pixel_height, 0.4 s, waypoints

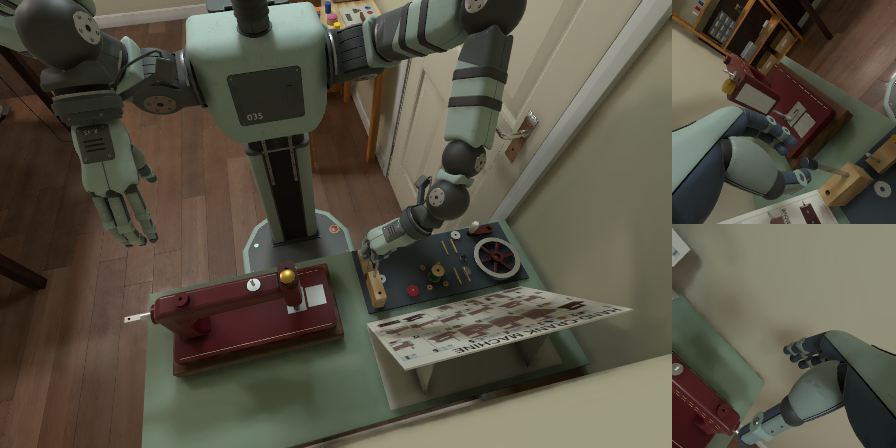R -247 370 262, 0 100 0, 24 0 -97, 81, tips 13 -10 103, 18 89 104, 3 90 105, -11 90 102. L 92 645 335, 1 100 1, 98 -1 21, 26, tips 13 -20 104, 20 -58 105, 5 -59 105, -8 -34 56. Base. Camera 849, 0 85 53, 100 0 0

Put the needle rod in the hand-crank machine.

R148204478 L378256180500500500502t500501500i500499500m501500500r500500499 B500500500
